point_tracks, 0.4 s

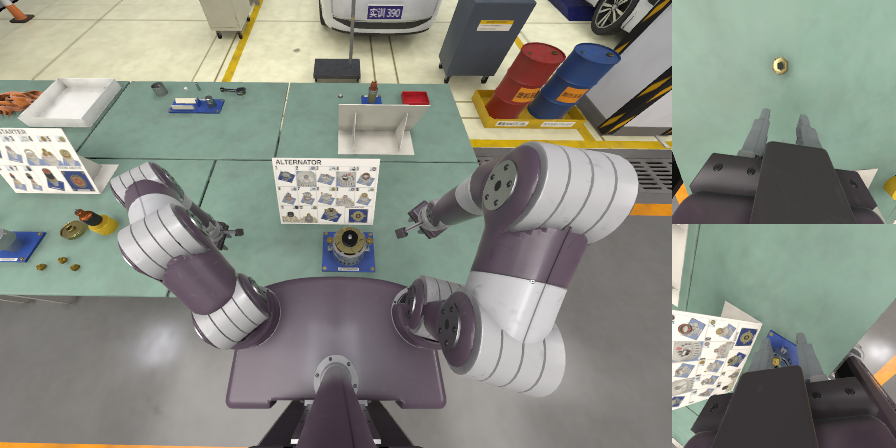R 260 1 714, 9 12 99, 60 79 -15, 35. L -447 73 906, -13 32 94, 12 -93 34, 40. Base. Head 0 62. Camera 911, 0 -47 -88
0: (428.9, 217.7, 0.596)
1: (410.9, 216.4, 0.719)
2: (422.3, 230.1, 0.710)
10: (213.4, 232.8, 0.793)
11: (226.7, 234.1, 0.916)
12: (222.4, 248.3, 0.896)
base: (0.000, 0.000, 0.000)
head: (0.001, 1.081)

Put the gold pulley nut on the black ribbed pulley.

0: (428.5, 217.3, 0.596)
1: (410.6, 216.2, 0.719)
2: (422.0, 229.8, 0.710)
10: (192.8, 229.7, 0.811)
11: (210.3, 236.0, 0.931)
12: (208.4, 249.4, 0.903)
head: (0.000, 1.081)
